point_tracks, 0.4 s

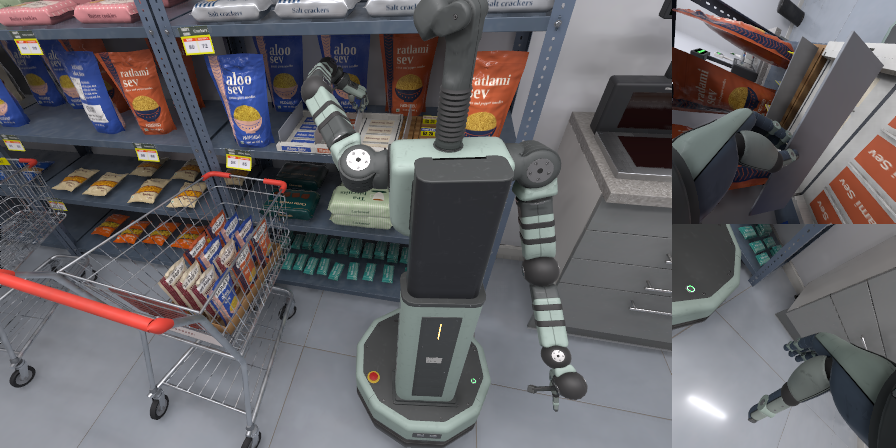R 654 505 1084, 19 85 49, 38 -53 76, 81, tips 13 -10 103, 18 89 104, 3 90 105, -11 90 102. L 93 -446 1408, 19 56 81, -96 -7 27, 0, tips 12 -32 104, 19 -44 105, 4 -43 105, -8 -37 46. Base. Camera 1631, -8 -74 -67
0: (558.0, 365.4, 1.024)
1: (554.9, 407.0, 1.045)
2: (552.3, 377.4, 1.122)
3: (0.013, -0.010, 0.103)
4: (0.018, 0.089, 0.104)
5: (0.003, 0.090, 0.105)
6: (-0.011, 0.090, 0.102)
10: (354.2, 81.2, 1.310)
11: (356.4, 108.2, 1.410)
12: (361.4, 108.0, 1.405)
13: (0.012, -0.032, 0.104)
14: (0.019, -0.044, 0.105)
15: (0.004, -0.043, 0.105)
16: (-0.008, -0.037, 0.046)
base: (0.000, 0.000, 0.000)

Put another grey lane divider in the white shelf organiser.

0: (558.1, 365.4, 1.024)
1: (554.9, 407.0, 1.045)
2: (552.3, 377.4, 1.122)
10: (353.9, 82.2, 1.311)
11: (356.5, 109.1, 1.411)
12: (361.5, 109.0, 1.405)
13: (0.011, -0.042, 0.100)
14: (0.018, -0.041, 0.104)
15: (0.005, -0.037, 0.103)
16: (-0.008, -0.036, 0.046)
